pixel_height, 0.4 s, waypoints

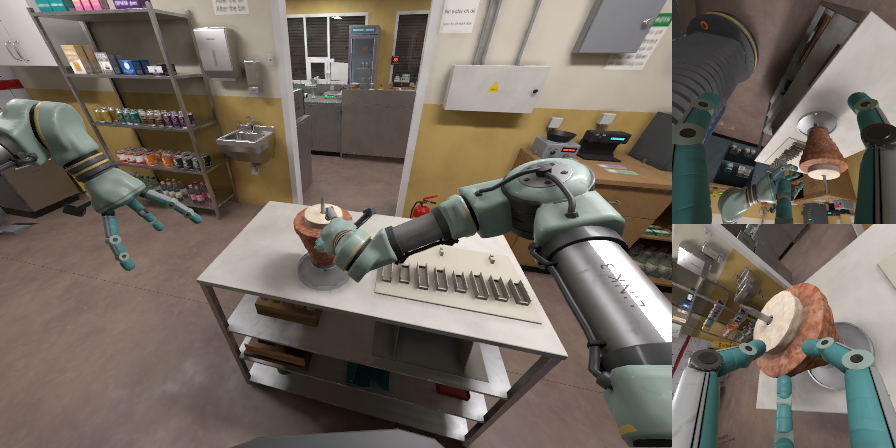R -12 389 532, -23 40 89, 21 91 -36, 46, tips 0 -31 146, 27 15 146, -27 16 146. L -374 317 412, 38 93 1, -63 25 74, 142, tips 0 82 147, 71 -41 147, -71 -41 147. Base. Camera 649, 0 57 82, 100 0 0

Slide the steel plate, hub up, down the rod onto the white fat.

R351234242480517508501t500500500i500500500m500500500 L161234332 B500500500
